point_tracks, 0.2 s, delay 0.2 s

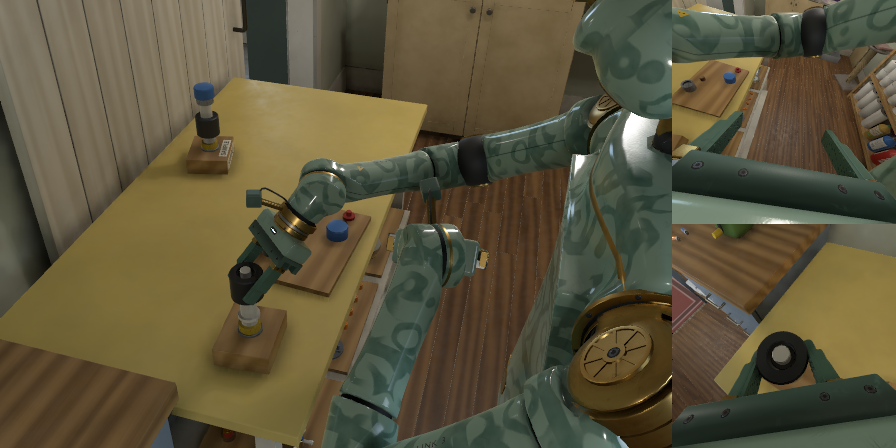R -152 101 1107, -62 77 15, -49 -54 69, 55. L 156 37 1011, 20 -1 98, 97 17 -20, 110. Base. Camera 894, 2 -80 -60
0: (287.7, 228.4, 1.089)
1: (252.2, 297.9, 1.082)
2: (234.4, 270.8, 1.133)
10: (433.8, 251.6, 0.893)
11: (481.9, 255.4, 0.998)
12: (395.8, 240.3, 1.024)
base: (0.000, 0.000, 0.000)

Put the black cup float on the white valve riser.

0: (289.0, 247.4, 1.112)
1: (252.8, 313.5, 1.109)
2: (237.7, 289.8, 1.153)
10: (434.0, 251.4, 0.893)
11: (482.0, 255.3, 0.998)
12: (396.0, 240.2, 1.023)
